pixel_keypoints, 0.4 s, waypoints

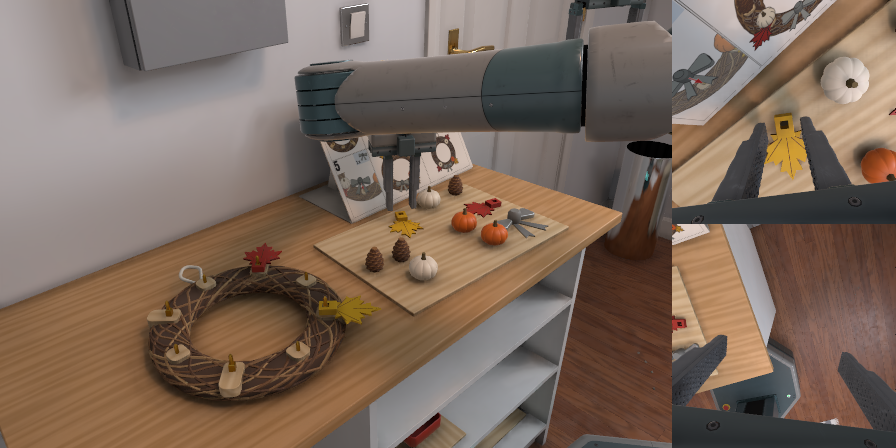R 567 -347 1179, 5 88 48, 96 -17 20, 128. L 138 -45 1159, 5 88 48, 99 -10 9, 38. Base. Camera 576, -5 -87 -49

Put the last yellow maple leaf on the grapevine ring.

R769172500 L564405510577480510550484510 B500500500
